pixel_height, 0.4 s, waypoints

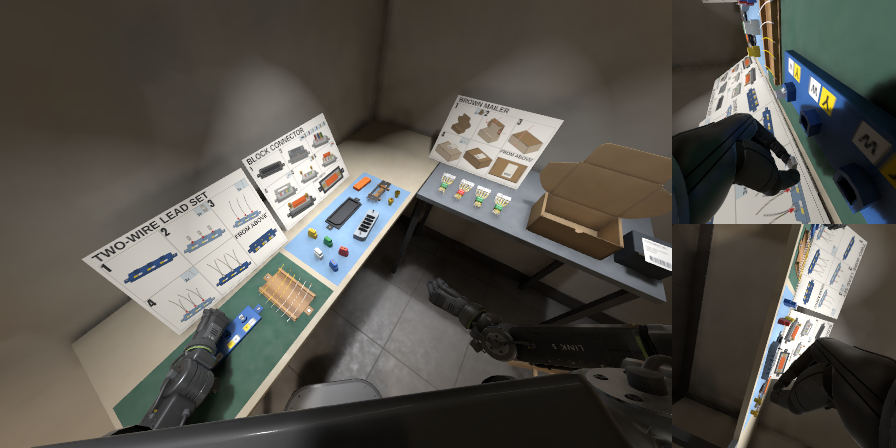R 291 616 279, 17 46 87, -97 -6 22, 0, tips 13 33 104, 14 43 105, 5 37 61, -8 34 54, -18 33 49. L -354 656 190, -67 61 42, -52 2 -86, 3, tips 13 -28 104, 13 -49 105, 5 -37 61, -8 -34 54, -18 -33 49. Base. Camera 695, 0 77 63, 100 0 0

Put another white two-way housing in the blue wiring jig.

R435283080500500500500t500501500i500498499m500500501r500500500l501500501 L243296076512528459497t500498499i500501500m500500500r500500500l500500501 B500500500
